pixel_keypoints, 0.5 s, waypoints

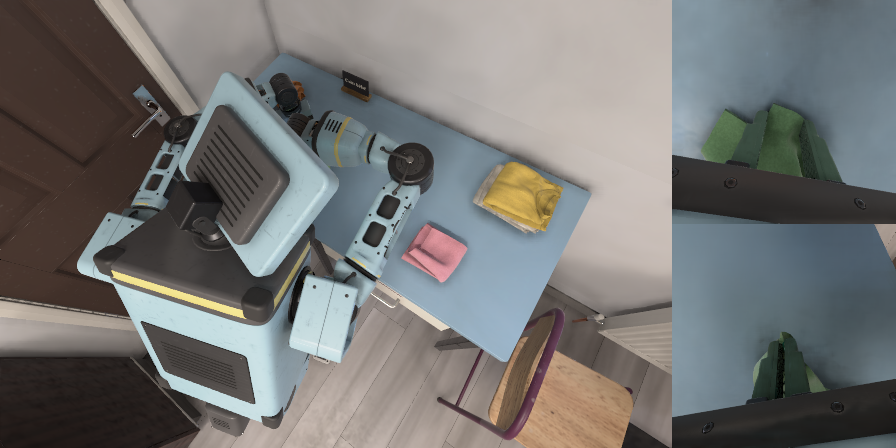R -76 -156 1002, 11 37 92, -99 7 9, 4. L -119 -324 1133, 18 35 92, 94 -34 -5, 34. Base. Camera 1746, -10 -38 -92

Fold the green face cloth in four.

R467392500480424500470425500 L457331505 B500500500
